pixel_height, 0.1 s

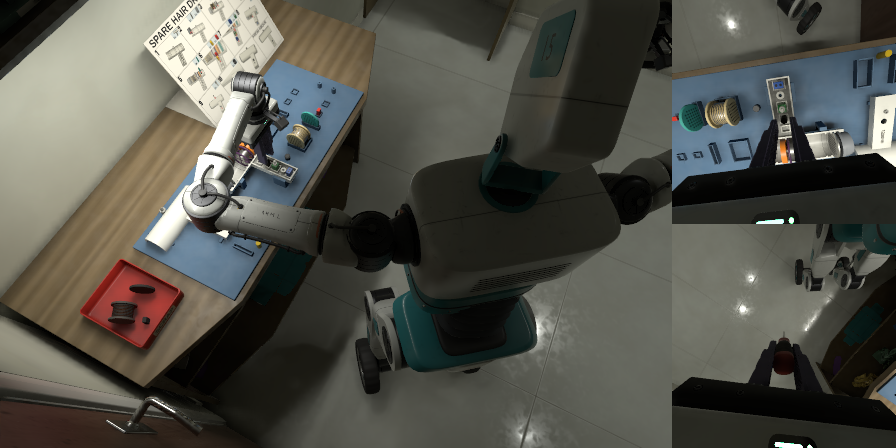R 597 801 713, 0 100 0, -100 0 1, 29. L -192 1000 696, 0 100 0, -45 0 -89, 22. Base. Camera 1091, 0 90 44, 100 0 0

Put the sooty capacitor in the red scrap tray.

R592098290500500500471 L266158073500500500500 B500500500
